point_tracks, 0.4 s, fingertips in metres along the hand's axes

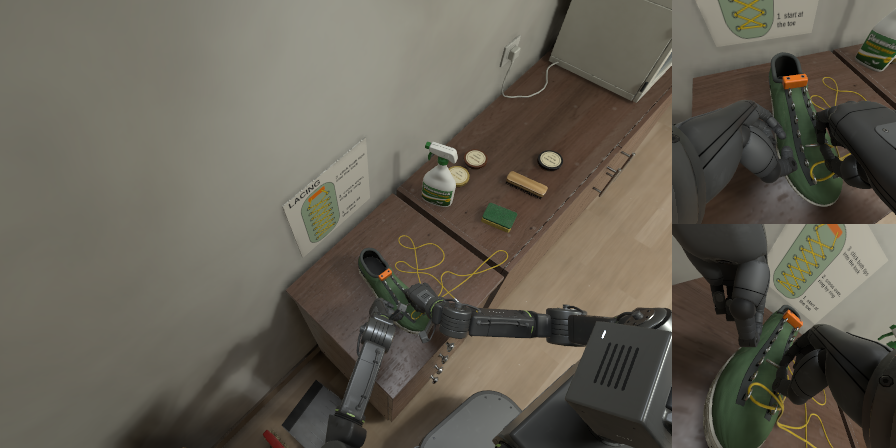R 213 221 1252, -7 34 94, -54 -80 25, 0, tips 14 31 90, 16 43 92, 5 36 57, -8 34 51, -18 34 45. L 168 240 1237, 68 17 71, 59 45 -67, 5, tips 14 -27 90, 15 -52 92, 5 -36 62, -8 -34 55, -18 -33 50. Base. Camera 1295, -10 -50 -86
0: (420.6, 292.9, 1.140)
1: (412.2, 303.9, 1.250)
2: (408.0, 298.0, 1.255)
3 thumb: (0.014, 0.031, 0.090)
4 index: (0.016, 0.043, 0.092)
5 middle: (0.005, 0.036, 0.057)
6 ring: (-0.008, 0.034, 0.051)
7 little: (-0.018, 0.034, 0.045)
10: (368.1, 307.3, 1.152)
11: (398.2, 311.4, 1.229)
12: (392.2, 306.3, 1.246)
13 thumb: (0.014, -0.027, 0.090)
14 index: (0.015, -0.052, 0.092)
15 middle: (0.005, -0.036, 0.062)
16 ring: (-0.008, -0.034, 0.055)
17 little: (-0.018, -0.033, 0.050)
base: (0.000, 0.000, 0.000)

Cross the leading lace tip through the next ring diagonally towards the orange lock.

0: (420.0, 293.6, 1.144)
1: (412.1, 304.5, 1.254)
2: (408.0, 298.5, 1.259)
3 thumb: (0.015, 0.034, 0.088)
4 index: (0.016, 0.041, 0.090)
6 ring: (-0.009, 0.033, 0.052)
10: (368.2, 307.2, 1.152)
11: (398.2, 311.2, 1.229)
12: (392.2, 306.1, 1.246)
17 little: (-0.017, -0.033, 0.050)
